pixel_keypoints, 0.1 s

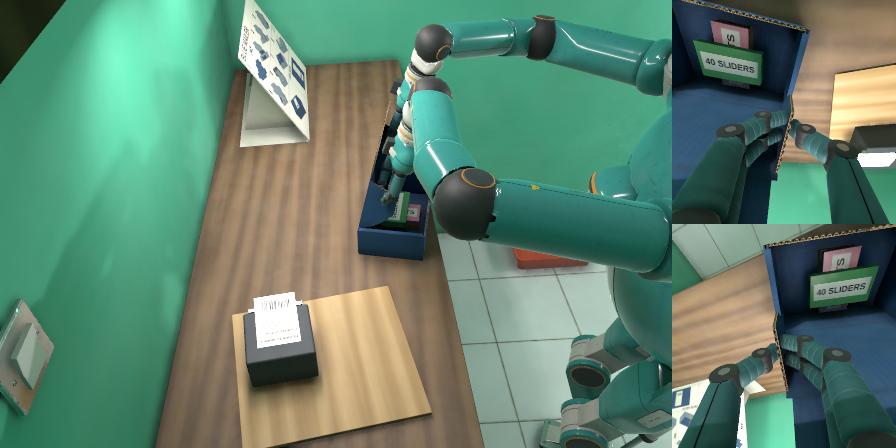R 132 -198 1290, -24 66 71, -27 66 -70, 0, tips 0 -10 145, 12 2 144, -12 6 146. L 100 -57 1146, -26 67 69, -5 70 -71, 0, tips 0 10 145, 12 -2 144, -12 -7 147. Base. Camera 907, -6 -73 -68

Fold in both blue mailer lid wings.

R596320511567373507565381506t500526485i500485492m500482491 L592407513559472508559461508t500473484i500514492m500523488 B500500500
